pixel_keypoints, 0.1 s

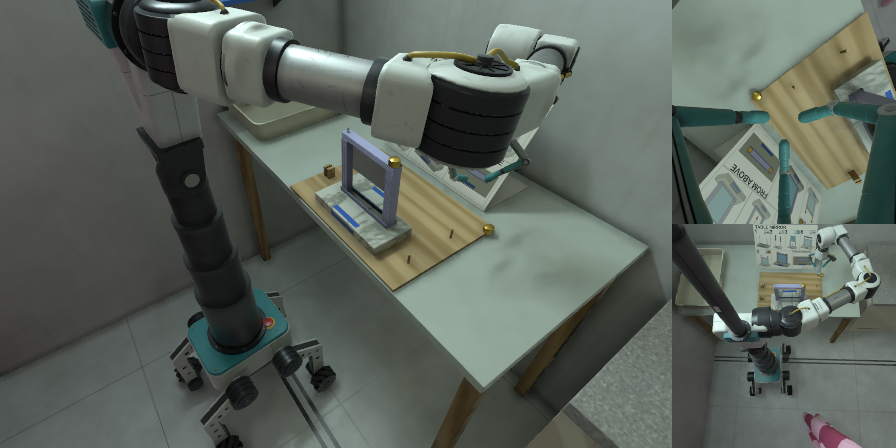R 308 -90 863, 1 73 68, -85 -35 39, 42, tips 0 -28 168, 24 14 168, -24 14 167. Base. Camera 1530, -2 -73 -69

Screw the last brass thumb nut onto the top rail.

R663402545663466553636464530t500500500i501500500m500500500 B500500500
